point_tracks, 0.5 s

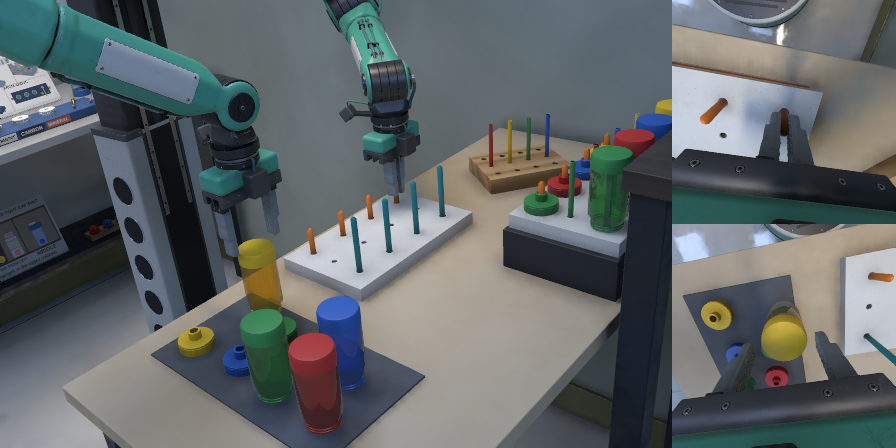R -125 18 1056, 12 88 45, 68 -40 61, 70. L 114 -69 1349, 12 88 46, 68 -40 61, 9. Base. Camera 626, -11 -88 -46
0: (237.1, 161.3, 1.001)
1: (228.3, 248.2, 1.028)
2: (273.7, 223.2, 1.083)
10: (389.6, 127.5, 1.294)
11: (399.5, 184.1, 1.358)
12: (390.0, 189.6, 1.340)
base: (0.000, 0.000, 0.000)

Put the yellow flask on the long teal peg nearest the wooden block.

0: (241.9, 181.3, 1.015)
1: (233.0, 266.5, 1.042)
2: (277.6, 240.9, 1.097)
10: (389.7, 126.8, 1.294)
11: (398.1, 184.2, 1.355)
12: (391.4, 188.1, 1.343)
